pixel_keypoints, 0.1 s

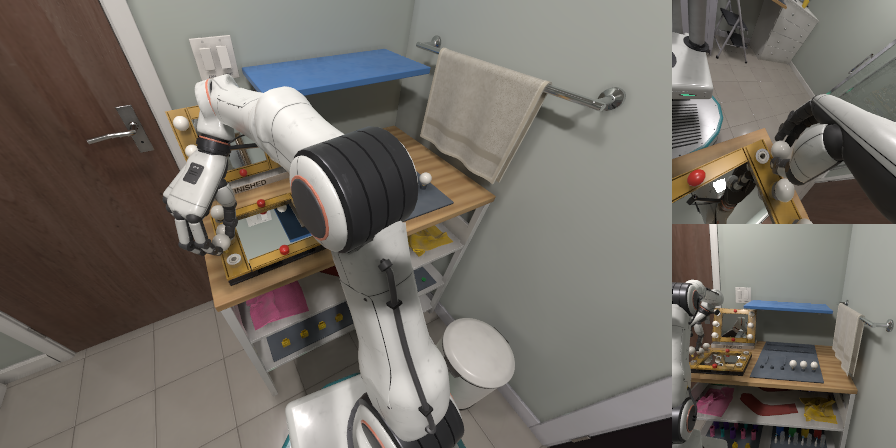R -263 35 623, 0 71 70, -45 63 -63, 30, tips 22 40 176, 34 91 177, 9 93 178, -14 61 80, -31 59 72. Base. Head -20 45. Camera 584, 0 -71 -71

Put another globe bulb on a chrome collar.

R373462509394517497384531512t500514496i499494498m500492497r500500500l501500500 B500500500 E500500
